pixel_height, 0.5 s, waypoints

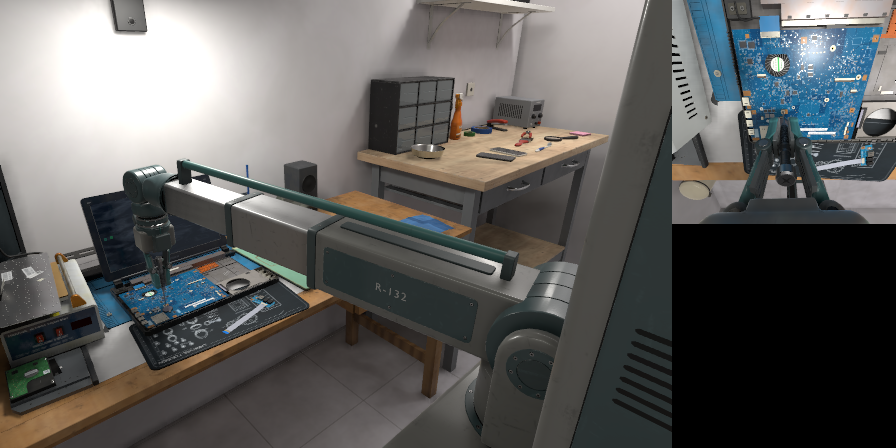R -394 492 854, -3 100 1, 72 1 70, 10. Base. Camera 576, 0 38 92, 100 -1 0

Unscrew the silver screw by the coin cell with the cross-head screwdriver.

R160275092502555498491 B500500500
